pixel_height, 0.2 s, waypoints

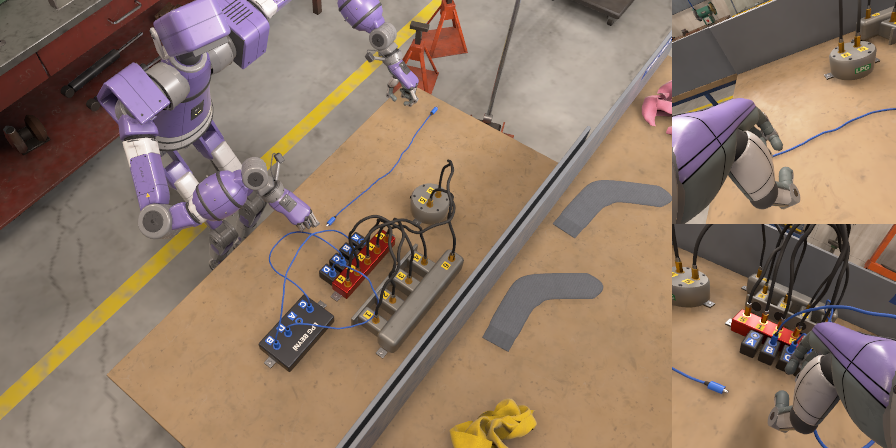R -127 1522 1006, 16 97 17, 75 -1 -66, 14, tips 17 27 107, 17 68 108, 6 43 74, -10 40 66. L 165 1546 1465, -13 97 -21, -86 -1 51, 14, tips 17 -27 107, 17 -67 108, 6 -44 74, -10 -40 66. Base. Camera 1639, -2 84 55, 100 3 0

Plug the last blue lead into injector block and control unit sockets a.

R304219117t500500500i500500500m500500500r500500499 L399103093500500500499t500500500i500500500m500500500r500500500 B500525500
